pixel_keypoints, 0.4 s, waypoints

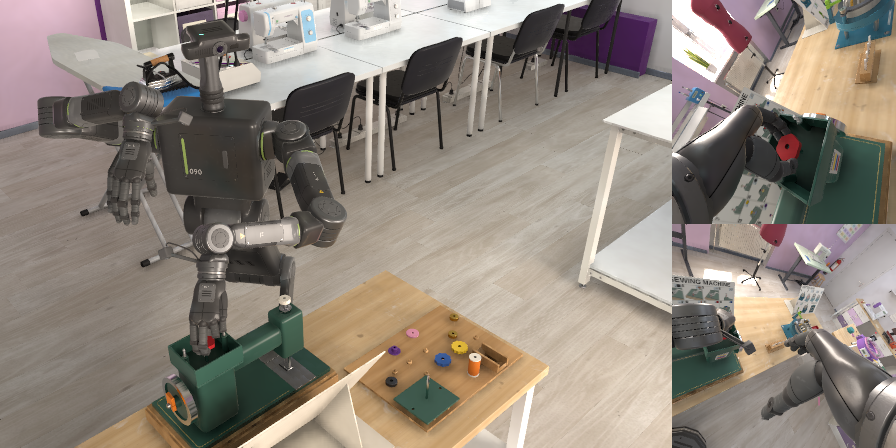R -414 -40 1494, 1 85 52, -17 52 -84, 96, tips 15 -12 123, 21 106 124, 4 106 125, -13 107 122, -28 104 102. L -282 252 1503, 1 85 52, 5 -52 85, 37, tips 15 -21 124, 24 -73 126, 6 -72 125, -10 -42 56, -22 -42 51. Base. Camera 1280, -1 -85 -52

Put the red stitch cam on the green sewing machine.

R298395500318451500296491500t500500500 L363612503371668499368687507t502485497i499508498m500506498r500501500l500500500 B500500500
